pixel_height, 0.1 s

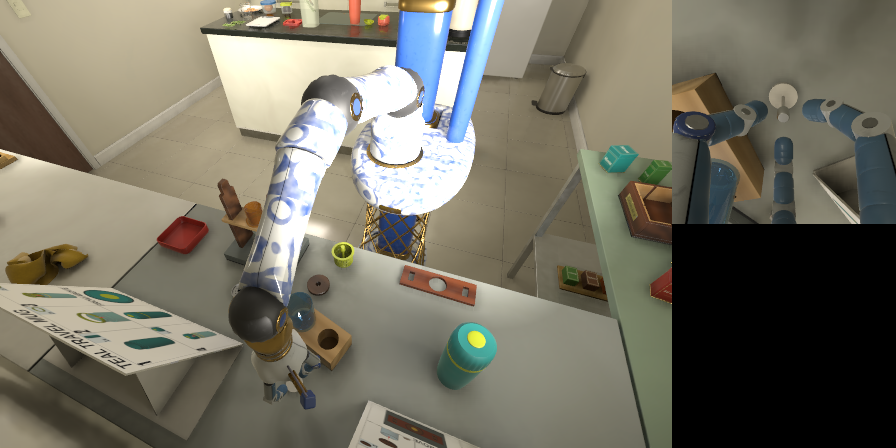R -123 614 183, -1 100 -1, -99 -1 -13, 35, tips 0 -25 147, 23 13 147, -22 12 147. Base. Camera 679, -4 73 68, 100 5 0

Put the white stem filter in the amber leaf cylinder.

R289375054500500500477t500514494i482490492m518490491 B500500500
